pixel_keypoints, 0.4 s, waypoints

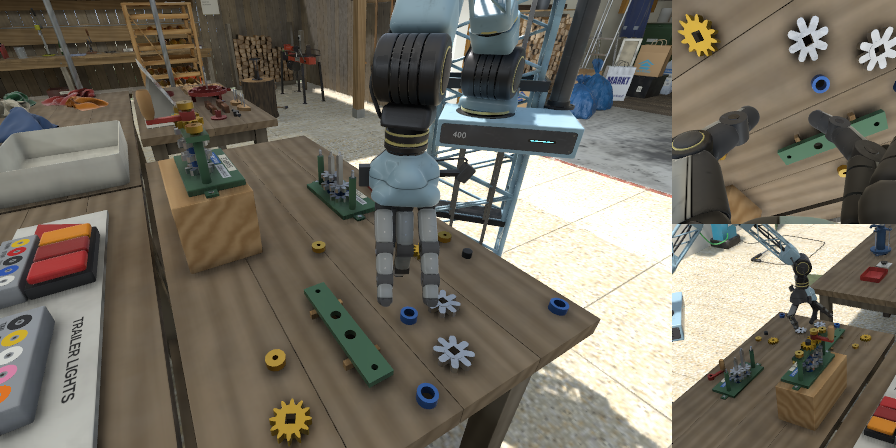R 102 44 573, 2 85 53, -4 53 -85, 57, tips 0 -41 175, 30 124 157, 0 39 178, -30 124 157. Base. Camera 436, -2 -85 -52

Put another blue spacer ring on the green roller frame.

R582503437569574450579628435t500500500i500500500m500500500r500500500 B500500500
